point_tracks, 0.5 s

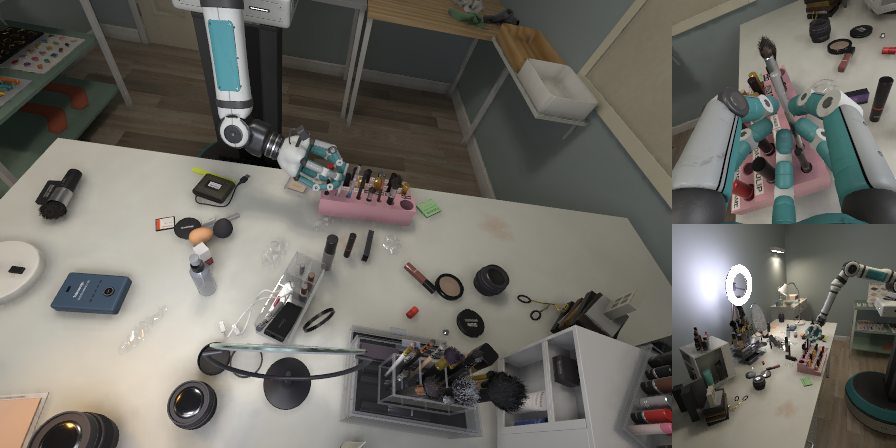R 6 -119 751, 90 38 21, -43 73 53, 24, tips 0 -21 147, 20 -6 146, 11 16 146, -11 16 146, -19 -6 146. Base. Camera 661, 14 -59 -80
0: (291.4, 153.0, 0.725)
1: (341.4, 166.6, 0.739)
2: (333.5, 181.3, 0.763)
3: (0.000, -0.021, 0.147)
4: (0.020, -0.006, 0.146)
5: (0.011, 0.016, 0.146)
6: (-0.011, 0.016, 0.146)
7: (-0.019, -0.006, 0.146)
base: (0.000, 0.000, 0.000)

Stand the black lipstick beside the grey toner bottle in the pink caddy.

0: (282.2, 147.2, 0.712)
1: (333.2, 161.0, 0.727)
2: (325.4, 176.3, 0.750)
3: (0.000, -0.020, 0.147)
4: (0.021, -0.007, 0.146)
5: (0.012, 0.017, 0.147)
6: (-0.012, 0.016, 0.146)
7: (-0.020, -0.006, 0.147)
